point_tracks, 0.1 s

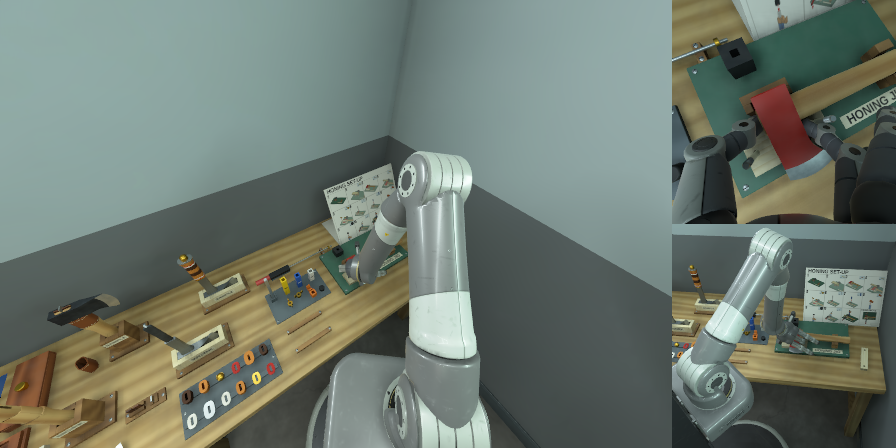R 92 193 998, -1 17 98, 100 -6 2, 48, tips 0 -38 176, 30 120 161, 0 33 178, -30 120 161. Base. Camera 917, 0 -68 -73
0: (358.5, 266.9, 0.880)
1: (348.0, 266.8, 0.998)
2: (363.1, 265.9, 0.999)
3: (0.000, -0.038, 0.176)
4: (0.030, 0.120, 0.161)
5: (0.000, 0.033, 0.178)
6: (-0.030, 0.120, 0.161)
base: (0.000, 0.000, 0.000)

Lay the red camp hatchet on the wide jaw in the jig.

0: (358.8, 267.0, 0.880)
1: (350.0, 266.7, 0.998)
2: (361.8, 266.1, 0.998)
3: (0.000, -0.022, 0.172)
4: (0.030, 0.112, 0.167)
5: (0.000, 0.014, 0.173)
6: (-0.030, 0.112, 0.167)
